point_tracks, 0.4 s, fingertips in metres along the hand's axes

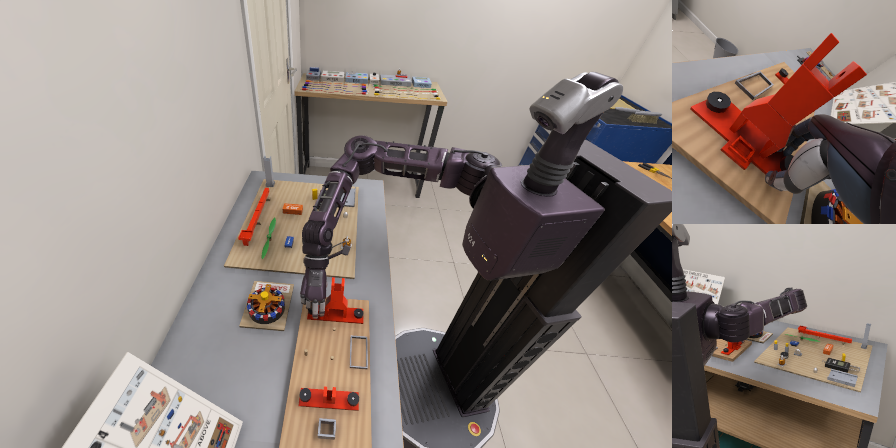R -45 221 834, -5 75 66, -3 66 -75, 28, tips 14 20 105, 20 59 106, 5 61 106, -8 33 56, -17 33 50. Base. Camera 1614, 4 -75 -66
0: (318.7, 276.9, 0.754)
1: (318.7, 297.8, 0.852)
2: (317.5, 313.0, 0.816)
3 thumb: (0.014, 0.020, 0.105)
4 index: (0.020, 0.059, 0.106)
5 middle: (0.005, 0.061, 0.106)
6 ring: (-0.008, 0.033, 0.056)
7 little: (-0.017, 0.033, 0.050)
base: (0.000, 0.000, 0.000)

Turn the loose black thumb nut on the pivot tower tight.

0: (305.4, 276.9, 0.753)
1: (307.1, 297.9, 0.850)
2: (305.4, 312.9, 0.815)
3 thumb: (0.013, 0.020, 0.105)
4 index: (0.019, 0.059, 0.106)
5 middle: (0.005, 0.058, 0.105)
6 ring: (-0.008, 0.033, 0.055)
7 little: (-0.017, 0.033, 0.051)
